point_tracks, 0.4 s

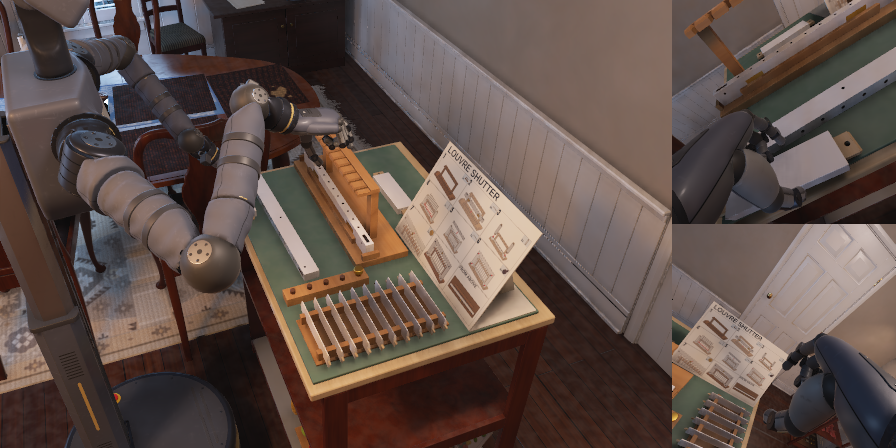R -4 -146 1299, 33 66 68, 87 -49 5, 36, tips 15 11 124, 15 82 125, 7 43 75, -10 40 66, -21 40 59. L -286 -93 1936, 12 85 51, -93 27 -24, 40, tips 15 -9 124, 15 -84 125, 6 -44 74, -10 -41 66, -21 -39 59. Base. Camera 1191, -1 -78 -63
0: (312.1, 104.4, 1.218)
1: (320.8, 157.4, 1.298)
2: (345.1, 144.1, 1.301)
3: (0.015, 0.011, 0.124)
4: (0.015, 0.082, 0.125)
5: (0.007, 0.043, 0.075)
6: (-0.010, 0.040, 0.066)
7: (-0.021, 0.040, 0.059)
10: (232.0, 156.0, 1.875)
11: (230.4, 194.8, 1.929)
12: (249.6, 189.6, 1.943)
13: (0.015, -0.009, 0.124)
14: (0.015, -0.084, 0.125)
15: (0.006, -0.044, 0.074)
16: (-0.010, -0.041, 0.066)
17: (-0.021, -0.039, 0.059)
base: (0.000, 0.000, 0.000)

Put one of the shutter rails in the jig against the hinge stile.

0: (312.2, 104.4, 1.218)
1: (320.8, 157.5, 1.298)
2: (345.1, 144.1, 1.301)
3: (0.015, 0.012, 0.124)
10: (233.4, 159.0, 1.885)
11: (231.6, 197.4, 1.939)
12: (250.7, 192.6, 1.951)
13: (0.015, -0.010, 0.124)
